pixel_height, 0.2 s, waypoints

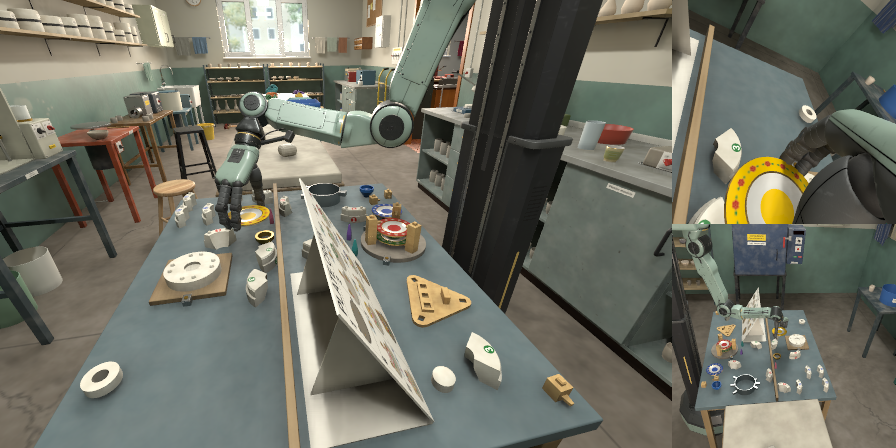R -228 343 688, 0 100 -1, -34 -1 -94, 104, tips 19 -6 149, 31 117 150, 8 117 150, -14 51 67. Base. Camera 501, 0 48 88, 100 1 0

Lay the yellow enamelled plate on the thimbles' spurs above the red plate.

R248211160500500501485t500523502i499489501m500488499r500500500 B468500497
